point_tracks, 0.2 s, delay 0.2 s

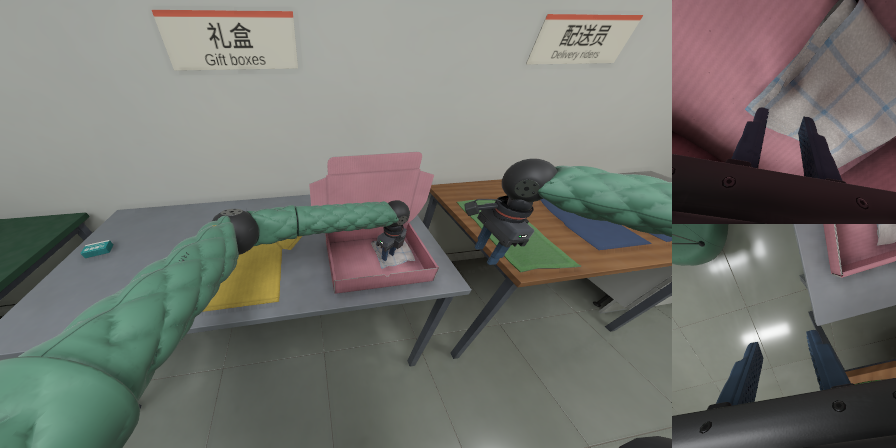R 395 75 589, 0 78 62, -8 -62 78, 45. L 208 123 890, 2 76 64, 78 -42 47, 32. Base. Camera 699, 0 -78 -62
0: (507.1, 214.5, 0.514)
1: (493.4, 260.7, 0.563)
2: (478.3, 242.9, 0.614)
10: (391.5, 231.6, 0.813)
11: (391.5, 250.8, 0.902)
12: (382.8, 257.1, 0.878)
base: (0.000, 0.000, 0.000)

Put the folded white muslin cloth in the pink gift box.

0: (507.2, 214.6, 0.514)
1: (493.5, 260.7, 0.563)
2: (478.4, 242.9, 0.614)
10: (388.4, 236.4, 0.799)
11: (387.4, 254.5, 0.892)
12: (381.5, 262.0, 0.865)
